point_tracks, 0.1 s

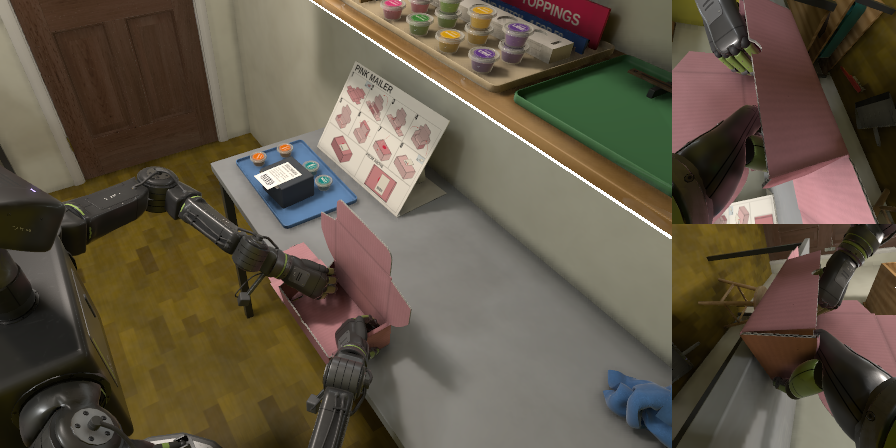R 75 262 1112, 61 25 75, -47 -65 60, 10, tips 14 32 125, 20 56 124, 4 58 125, -12 55 121, -27 60 109. L -27 154 1232, 42 17 89, -79 -42 45, 0, tips 13 -37 124, 21 -51 125, 4 -50 125, -13 -49 122, -27 -49 109. Base. Camera 1775, 0 -73 -68
0: (335.7, 339.5, 1.022)
1: (373.0, 349.3, 1.103)
2: (365.9, 338.3, 1.121)
3: (0.014, 0.032, 0.125)
4: (0.020, 0.056, 0.124)
5: (0.004, 0.058, 0.125)
6: (-0.012, 0.055, 0.121)
7: (-0.027, 0.060, 0.109)
10: (300.1, 283.7, 1.125)
11: (320.7, 285.0, 1.237)
12: (327.2, 288.9, 1.228)
13: (0.013, -0.037, 0.124)
14: (0.021, -0.051, 0.125)
15: (0.004, -0.050, 0.125)
16: (-0.013, -0.049, 0.122)
17: (-0.027, -0.049, 0.109)
base: (0.000, 0.000, 0.000)

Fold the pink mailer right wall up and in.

0: (334.3, 351.1, 1.030)
1: (370.1, 354.0, 1.117)
2: (365.0, 346.8, 1.129)
3: (0.016, 0.046, 0.121)
4: (0.021, 0.056, 0.124)
6: (-0.013, 0.055, 0.121)
10: (301.1, 285.7, 1.134)
11: (320.5, 287.0, 1.247)
12: (327.0, 291.0, 1.238)
13: (0.016, -0.050, 0.120)
14: (0.021, -0.044, 0.123)
15: (0.004, -0.048, 0.124)
16: (-0.012, -0.046, 0.121)
17: (-0.028, -0.050, 0.109)
